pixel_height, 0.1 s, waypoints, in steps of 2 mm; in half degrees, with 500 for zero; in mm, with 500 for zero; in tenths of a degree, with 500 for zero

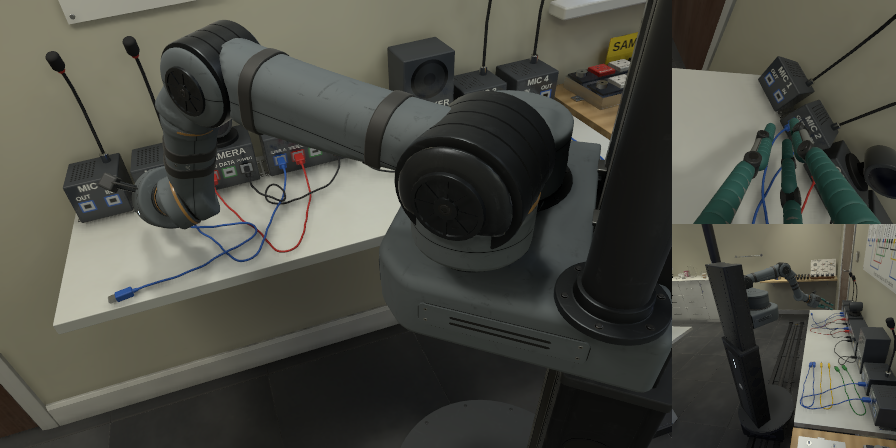R -423 533 789, -58 44 68, -30 -90 33, 27. Base. Camera 1389, -7 63 78, 99 11 0

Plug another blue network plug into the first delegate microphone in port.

R145206428500472500499 B500500500
